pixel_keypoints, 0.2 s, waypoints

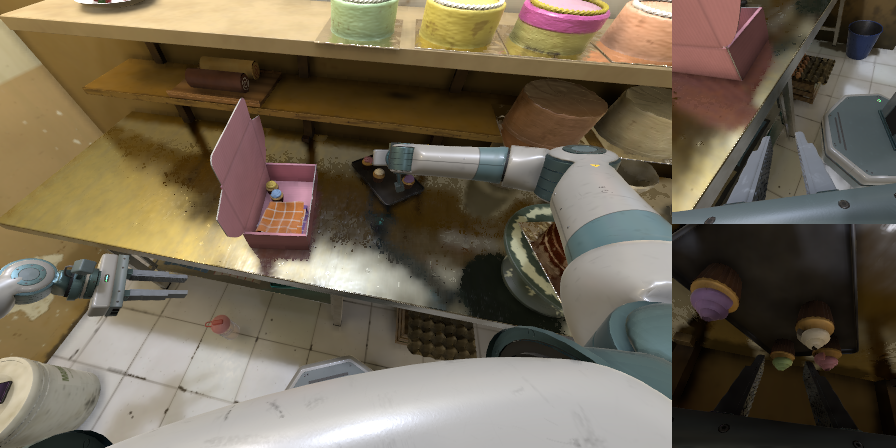R 185 -243 901, 3 -28 96, -100 -3 2, 55. L -406 164 648, 67 22 71, 33 77 -55, 33. Base. Head -12 54. Camera 661, 0 -58 -81

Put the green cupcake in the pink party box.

R555400505559399504539398505 L287588499 B500500500
